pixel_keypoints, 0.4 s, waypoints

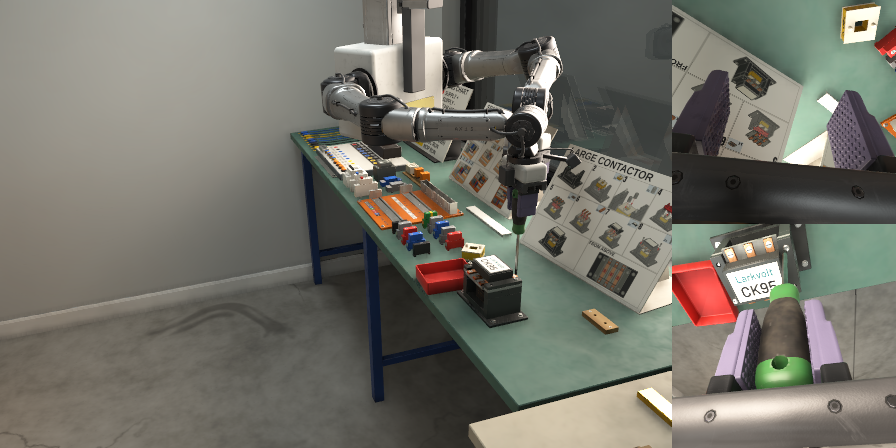R 390 -36 1255, 7 91 41, 21 38 -90, 31. L 456 -118 1444, 3 93 36, -72 -23 65, 75. Base. Camera 763, -7 -91 -40

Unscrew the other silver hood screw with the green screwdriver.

R685398505680477492685481515 L690353500 B500500500
